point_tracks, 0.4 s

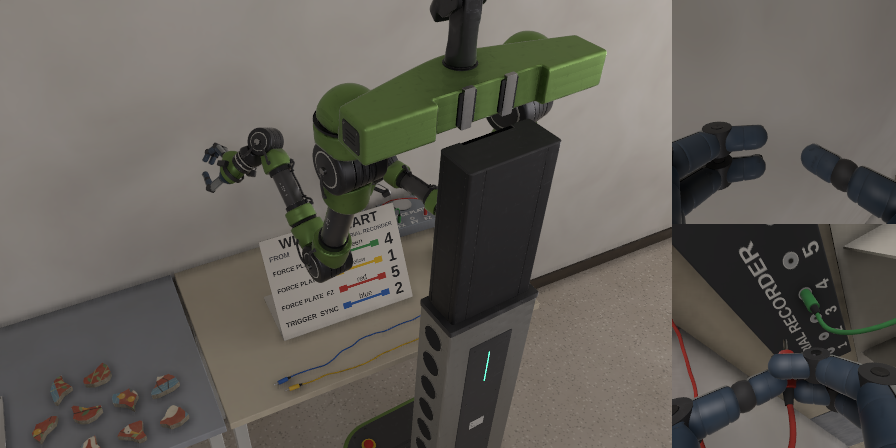R 49 -33 2122, -39 81 45, 5 50 -86, 0, tips 0 -7 128, 12 -1 127, -12 12 131. L -366 -158 1838, -76 -5 64, -20 97 -15, 22, tips 0 20 129, 12 -19 131, -12 -19 130. Base. Camera 1487, -3 -76 -65
0: (365.4, 181.9, 2.068)
1: (350.0, 211.4, 2.131)
2: (350.4, 214.4, 2.113)
3: (0.000, -0.007, 0.128)
4: (0.012, -0.001, 0.127)
5: (-0.012, 0.012, 0.131)
10: (232.4, 166.5, 1.760)
11: (202.3, 173.8, 1.835)
12: (205.8, 159.3, 1.841)
13: (0.000, 0.020, 0.129)
14: (0.012, -0.019, 0.131)
15: (-0.012, -0.019, 0.130)
base: (0.000, 0.000, 0.000)

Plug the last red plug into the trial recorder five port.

0: (379.2, 189.0, 2.075)
1: (361.1, 217.9, 2.132)
2: (363.3, 221.4, 2.117)
3: (0.000, 0.006, 0.121)
4: (0.012, -0.007, 0.122)
5: (-0.012, -0.010, 0.114)
13: (0.000, 0.021, 0.130)
15: (-0.012, -0.020, 0.130)
